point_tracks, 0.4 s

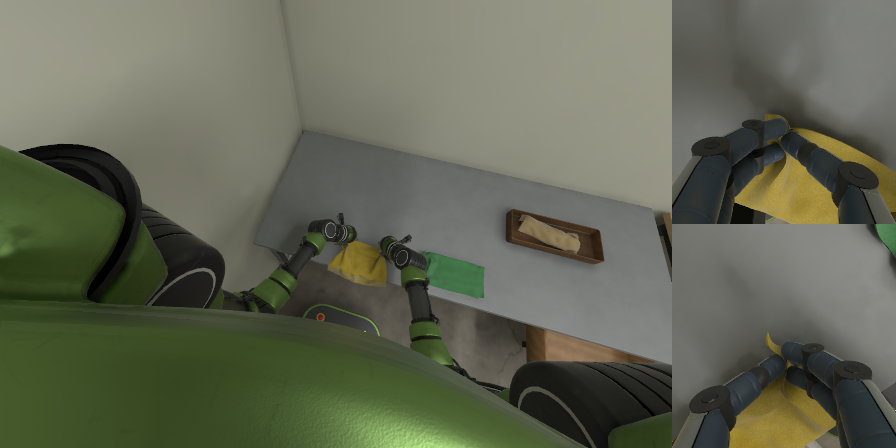R 203 114 996, 6 24 97, 56 79 -23, 0, tips 0 -7 146, 12 6 148, -12 7 147. L 39 68 1017, 5 24 97, 99 -10 -3, 0, tips 0 6 145, 12 -6 146, -12 -6 147. Base. Head 18 66. Camera 1805, 0 -41 -91
0: (389.9, 246.8, 0.880)
1: (383.7, 249.2, 0.998)
2: (386.7, 253.2, 0.994)
3: (0.000, -0.007, 0.146)
4: (0.012, 0.006, 0.148)
5: (-0.012, 0.007, 0.147)
10: (343.9, 233.8, 0.900)
11: (346.9, 239.3, 1.016)
12: (342.0, 239.8, 1.017)
13: (0.000, 0.006, 0.145)
14: (0.012, -0.006, 0.146)
15: (-0.012, -0.006, 0.147)
base: (0.000, 0.000, 0.000)
head: (0.310, 1.145)

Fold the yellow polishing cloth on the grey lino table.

0: (392.8, 234.6, 0.902)
1: (386.4, 237.7, 1.021)
2: (389.5, 241.8, 1.016)
3: (0.000, 0.003, 0.141)
4: (0.012, -0.004, 0.143)
5: (-0.012, 0.001, 0.144)
10: (347.3, 222.0, 0.923)
11: (350.0, 228.3, 1.039)
12: (345.3, 228.8, 1.040)
13: (0.000, -0.003, 0.141)
14: (0.012, -0.001, 0.144)
15: (-0.012, 0.002, 0.144)
